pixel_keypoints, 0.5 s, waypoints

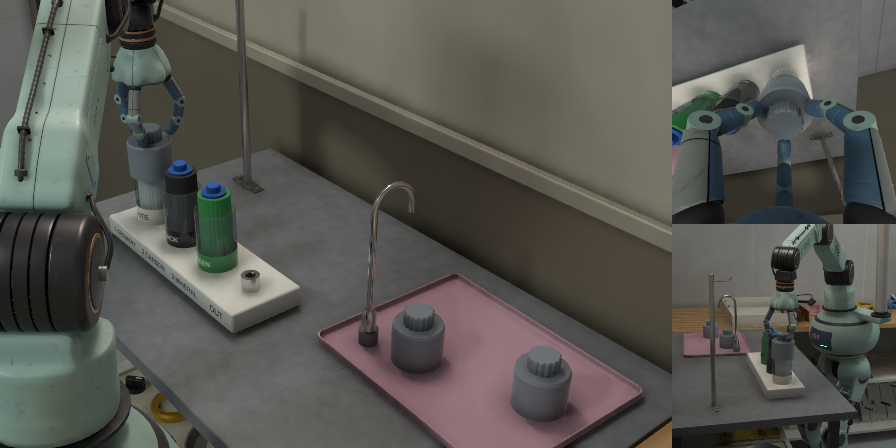R -316 -159 1554, 1 88 48, 13 -48 87, 56, tips 0 -36 146, 31 18 146, -31 18 147. Base. Camera 1647, 0 -87 -49

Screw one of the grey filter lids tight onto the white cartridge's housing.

R305257500323367508304351492t500507500i494497500m507496500 B500500500
